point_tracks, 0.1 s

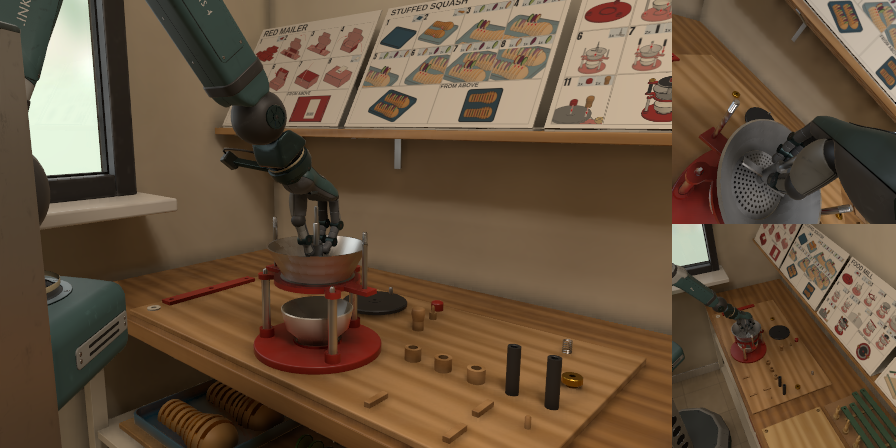R -30 35 910, 4 98 20, 69 -17 71, 12, tips 15 31 124, 24 57 125, 7 58 125. Base. Camera 382, 0 -98 -18
0: (312.4, 170.1, 0.886)
1: (308.7, 247.0, 0.899)
2: (323.0, 243.0, 0.921)
3: (0.015, 0.031, 0.124)
4: (0.024, 0.057, 0.125)
5: (0.007, 0.058, 0.125)
base: (0.000, 0.000, 0.000)

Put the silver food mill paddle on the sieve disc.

0: (312.6, 174.1, 0.886)
1: (311.4, 250.0, 0.904)
2: (320.4, 247.4, 0.918)
3: (0.017, 0.046, 0.119)
4: (0.022, 0.051, 0.123)
5: (0.006, 0.051, 0.121)
